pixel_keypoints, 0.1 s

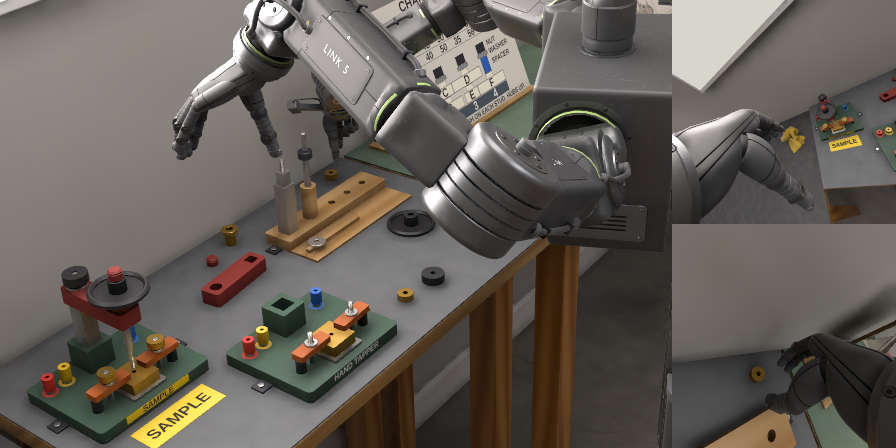R 0 -142 2119, 7 87 49, 1 -49 87, 38, tips 13 14 104, 20 65 105, 5 65 105, -8 34 55, -18 33 51. L -116 -86 1243, 7 86 50, 96 7 -26, 81, tips 13 10 103, 18 -89 104, 3 -90 105, -11 -90 102, -24 -88 86. Base. Camera 1010, -7 -86 -50

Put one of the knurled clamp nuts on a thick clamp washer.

R488303512492399512494379512t500500500i500500499m500500500r500501500l500500500 L383231500438387500354379500 B500500500
